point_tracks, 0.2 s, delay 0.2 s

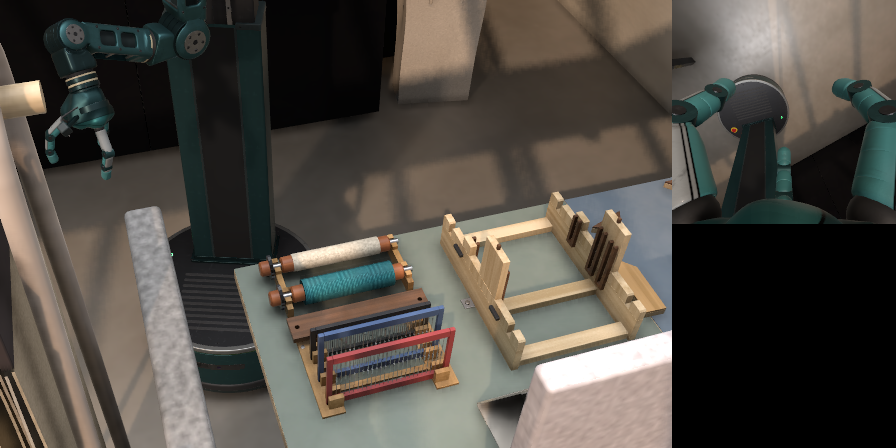R -505 -138 1682, -19 75 63, -70 -55 45, 112, tips 0 -64 153, 56 32 153, -56 32 153. Base. Camera 1238, 2 -72 -70
0: (86.5, 105.2, 1.606)
1: (105.5, 172.1, 1.652)
2: (68.4, 138.7, 1.711)
3: (0.000, -0.064, 0.153)
4: (0.056, 0.032, 0.153)
5: (-0.056, 0.032, 0.153)
base: (0.000, 0.000, 0.000)

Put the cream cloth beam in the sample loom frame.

0: (100.7, 92.2, 1.627)
1: (120.3, 159.2, 1.664)
2: (96.6, 126.2, 1.746)
3: (0.000, -0.065, 0.153)
